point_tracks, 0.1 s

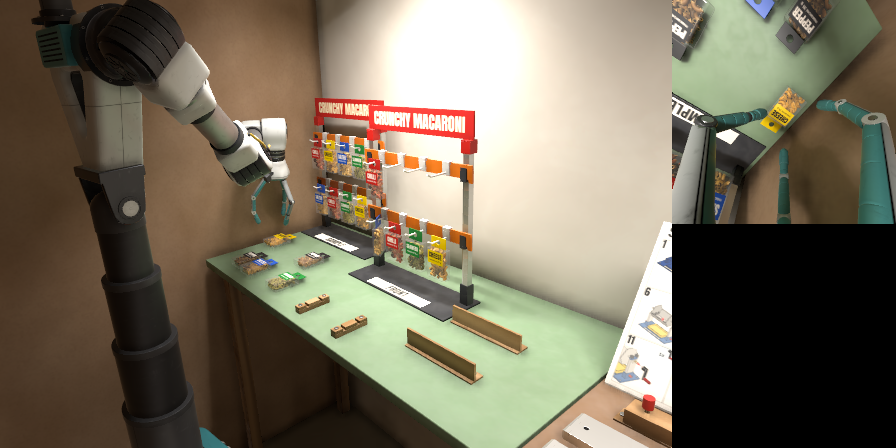R -190 -18 1599, -2 91 42, -73 -30 61, 87, tips 0 -36 200, 54 31 199, -44 25 200. Base. Camera 572, -6 -95 -32
0: (275.7, 183.1, 1.548)
1: (287.9, 222.4, 1.566)
2: (266.5, 212.9, 1.631)
3: (0.000, -0.036, 0.200)
4: (0.054, 0.031, 0.199)
5: (-0.044, 0.025, 0.200)
base: (0.000, 0.000, 0.000)

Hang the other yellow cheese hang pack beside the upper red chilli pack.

0: (275.8, 186.1, 1.552)
1: (288.0, 225.3, 1.570)
2: (266.6, 215.6, 1.636)
